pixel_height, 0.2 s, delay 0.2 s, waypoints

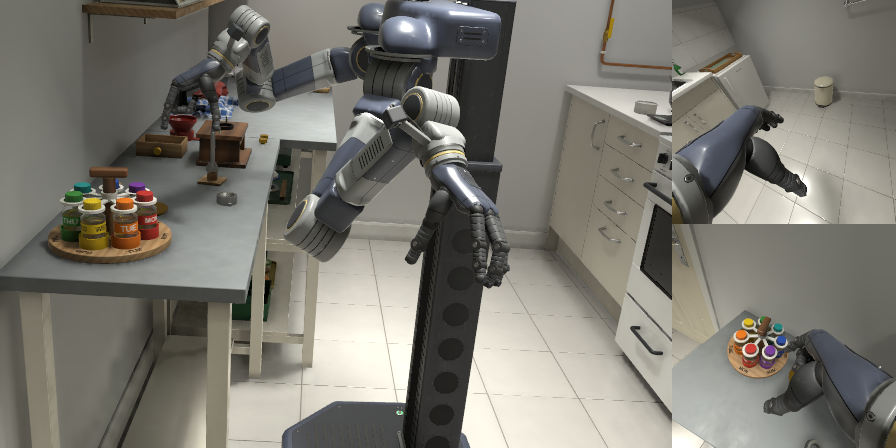R -271 322 1440, 5 94 -34, -99 0 -14, 59, tips 15 -4 124, 15 98 126, 6 43 74, -10 40 66, -22 39 59. L 172 361 879, -21 91 -36, -68 12 72, 96, tips 15 12 123, 21 -106 124, 4 -106 125, -13 -107 122, -28 -104 102. Base. Camera 546, 2 34 94, 100 -7 0

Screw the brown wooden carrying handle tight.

done
